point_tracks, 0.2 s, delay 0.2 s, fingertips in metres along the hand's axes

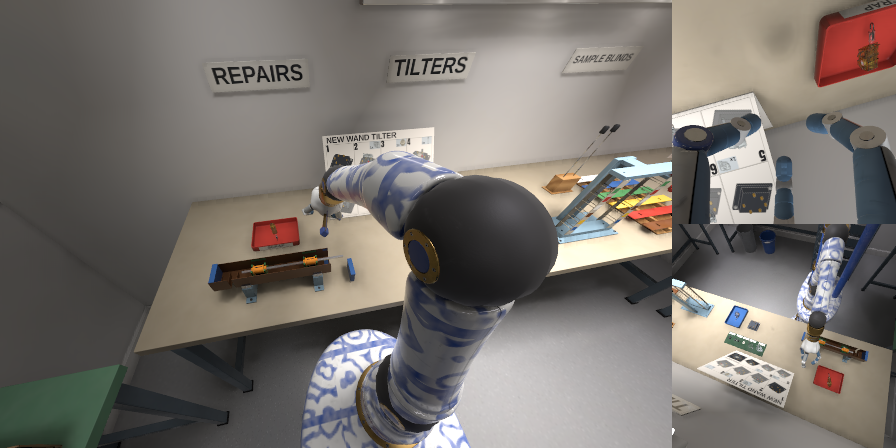R -47 -52 710, -22 13 97, -79 -60 -10, 52, tips 0 -34 146, 29 17 147, -29 17 147. Base. Head -11 46. Camera 1460, 0 -70 -72
0: (327.1, 197.4, 0.594)
1: (329.1, 213.4, 0.714)
2: (311.2, 199.6, 0.707)
3 thumb: (0.000, -0.034, 0.146)
4 index: (0.029, 0.017, 0.147)
5 middle: (-0.029, 0.017, 0.147)
base: (0.000, 0.000, 0.000)
head: (-0.200, 0.798)

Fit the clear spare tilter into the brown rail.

0: (370.7, 201.7, 0.572)
1: (370.4, 216.3, 0.692)
2: (354.2, 199.9, 0.692)
